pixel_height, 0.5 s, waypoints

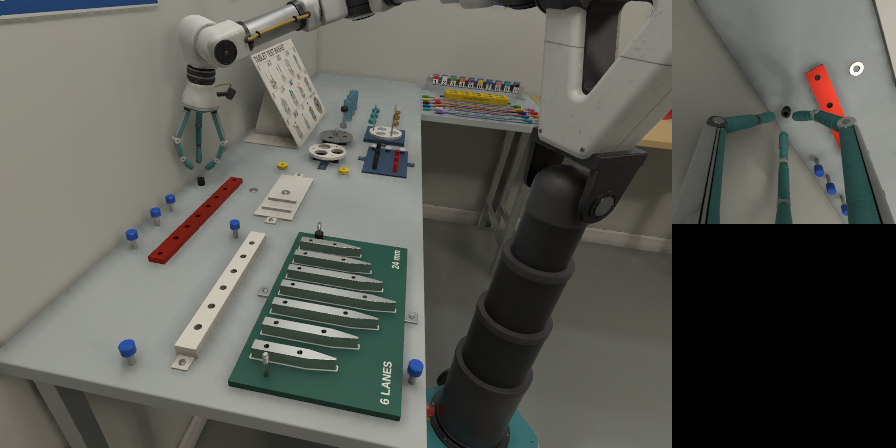R -314 413 894, -15 99 2, 32 7 -94, 30, tips 0 -21 199, 19 10 199, -19 10 199. Base. Camera 473, 4 54 84, 100 -7 0

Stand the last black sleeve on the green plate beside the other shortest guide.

R200178018500500502499t500500500i500500500m500500500 B500500500
